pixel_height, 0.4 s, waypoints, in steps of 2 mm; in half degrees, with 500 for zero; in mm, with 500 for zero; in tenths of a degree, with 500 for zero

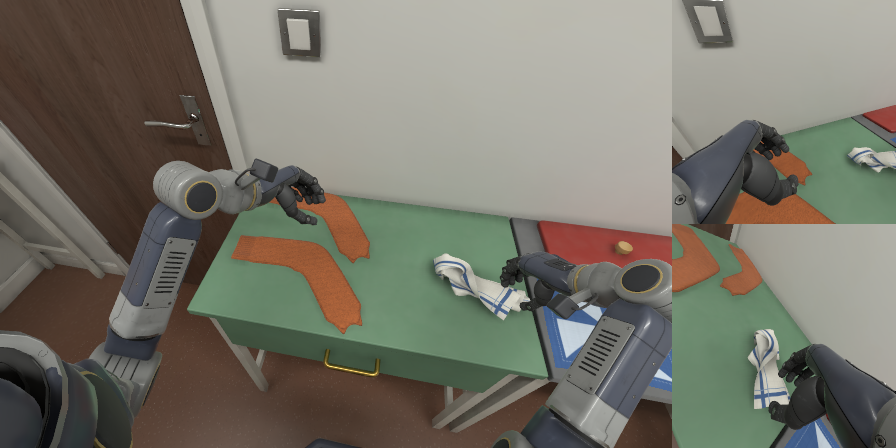R 365 557 311, -2 100 4, -29 -4 96, 37, tips 15 20 124, 21 72 125, 4 73 125, -12 73 122, -27 75 109. L -41 420 413, 59 81 -1, -20 13 -97, 37, tips 16 -23 123, 21 -74 125, 4 -77 125, -12 -78 122, -27 -79 109. Base. Camera 1456, 0 75 67, 100 0 0

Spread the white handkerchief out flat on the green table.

R505293434500500500491t500502500i500499500m500498500r500500500l500499500 L340199523501501481508t499507500i500498500m500500500r500501500l500499500 B500500500
